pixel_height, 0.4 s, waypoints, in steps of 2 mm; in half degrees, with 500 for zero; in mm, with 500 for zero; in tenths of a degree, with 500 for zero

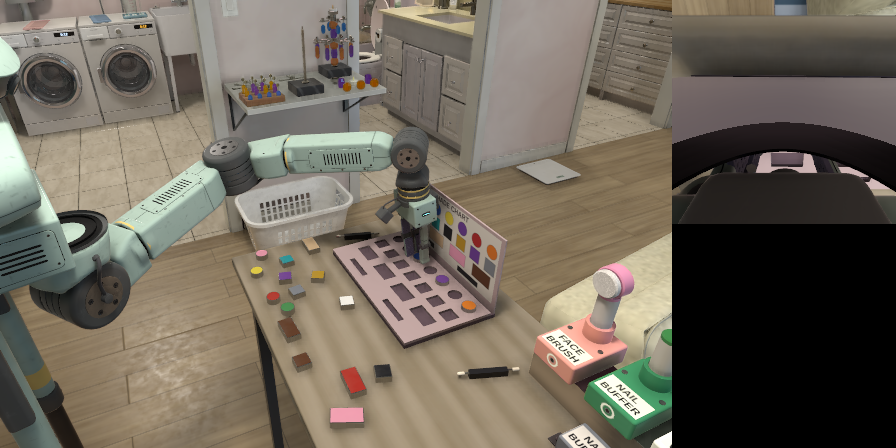R 163 612 886, 13 99 6, 39 0 -92, 29. Base. Camera 1492, -2 52 85, 100 3 0

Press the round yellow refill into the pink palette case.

R418248442500500500512 B500500500
